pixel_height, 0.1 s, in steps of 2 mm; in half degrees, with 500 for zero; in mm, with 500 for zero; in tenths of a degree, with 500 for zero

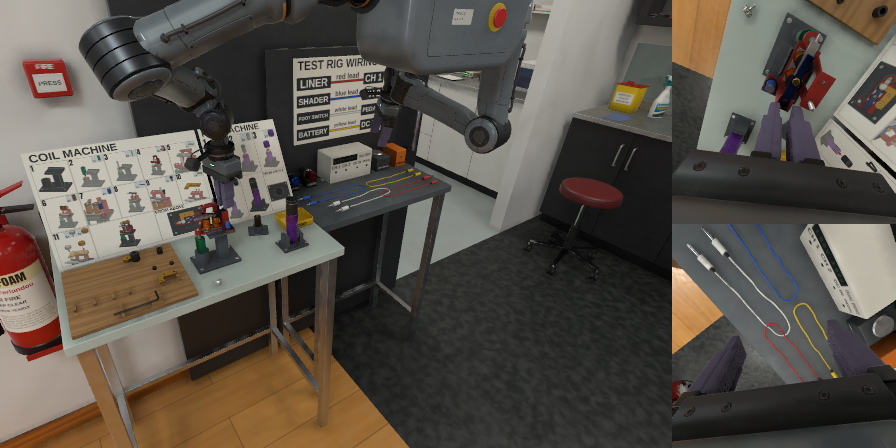R 166 425 1307, -17 98 11, -17 -14 97, 94. L -260 477 885, 0 100 0, -77 0 64, 12. Base. Camera 1523, 2 51 86, 100 -5 0

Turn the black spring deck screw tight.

R378135549 L225202521 B500500500
